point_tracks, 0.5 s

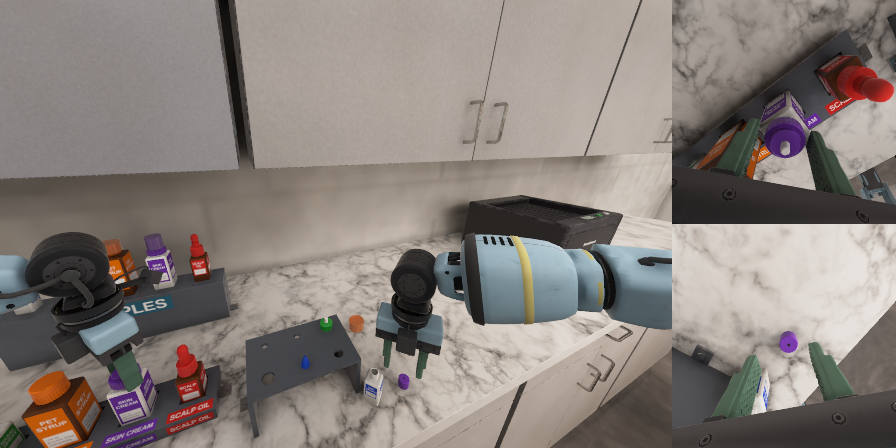R 134 280 447, 0 94 34, 93 13 -35, 51. L -351 246 372, 1 94 35, 88 16 -44, 49. Base. Camera 472, 0 -94 -34
0: (408.7, 315.5, 0.406)
1: (384.1, 357.6, 0.459)
2: (420.8, 369.8, 0.435)
10: (95.9, 314.0, 0.330)
11: (133.8, 381.1, 0.357)
12: (114.1, 362.1, 0.387)
base: (0.000, 0.000, 0.000)

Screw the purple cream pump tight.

0: (408.9, 315.4, 0.406)
1: (384.3, 357.5, 0.459)
2: (421.0, 369.7, 0.435)
10: (97.1, 313.4, 0.330)
11: (144.7, 371.3, 0.371)
12: (103.9, 370.2, 0.373)
